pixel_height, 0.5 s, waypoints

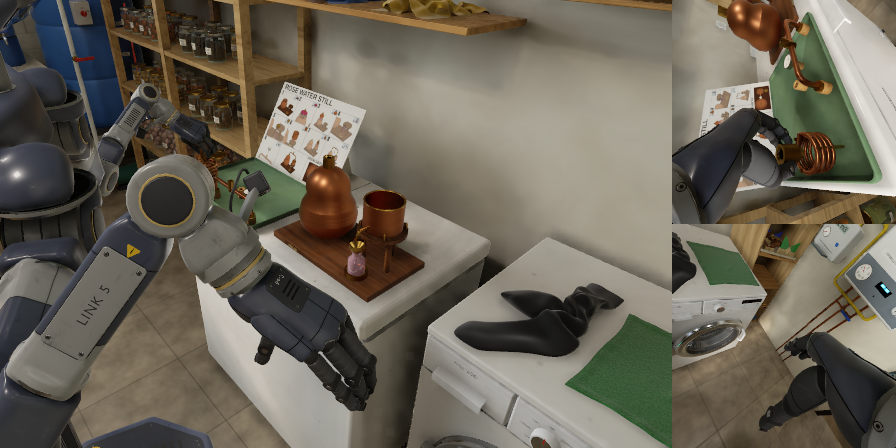R -16 395 341, 4 100 3, 96 -3 -29, 96, tips 15 -12 123, 21 106 124, 4 106 125, -13 107 122, -28 104 102. L -416 602 1394, 23 86 46, -89 0 46, 22, tips 15 -28 124, 24 -65 125, 5 -64 125, -9 -40 60, -21 -39 54. Base. Camera 712, 1 53 85, 100 -2 0

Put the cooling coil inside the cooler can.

R311366317 L205134184500500500485t503471489i498514495m500514494r499500497l500499497 B500500500
